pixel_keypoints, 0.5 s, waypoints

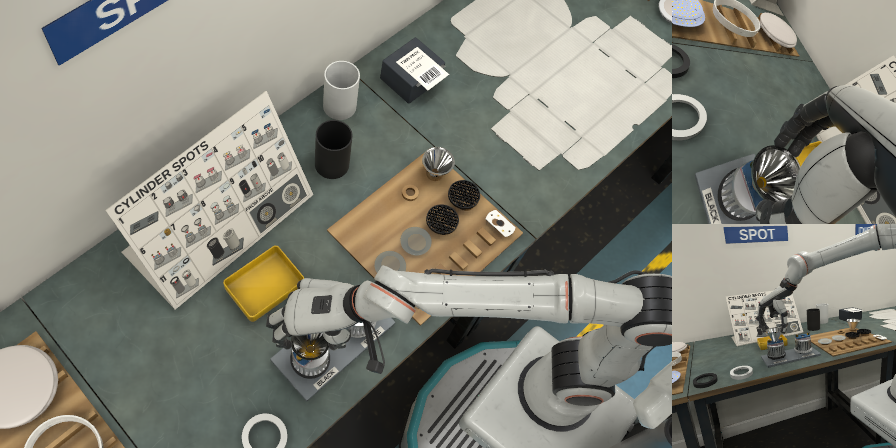R -50 229 1474, -5 43 90, -99 -14 1, 70, tips 21 20 177, 34 111 178, 9 112 178, -15 60 80, -31 59 72. Base. Camera 1566, 4 -45 -89

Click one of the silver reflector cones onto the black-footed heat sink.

R475642499492675499455667499t501509500i499497499m500496499r500499500l501500500 B500500500
